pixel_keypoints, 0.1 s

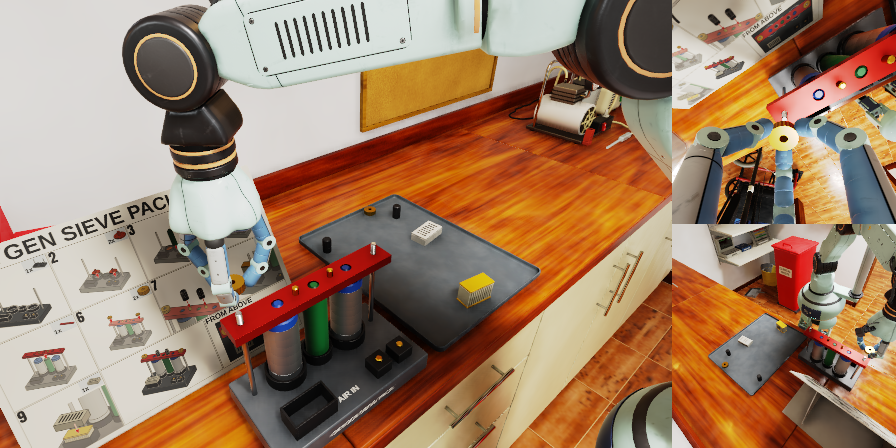R -121 69 492, 2 83 56, 92 20 -33, 24, tips 0 -21 146, 18 10 146, -16 9 146. Base. Camera 570, -2 -83 -55

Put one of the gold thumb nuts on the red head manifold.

R380472511387596504409606515t500513494i484489491m515491492 B500500500
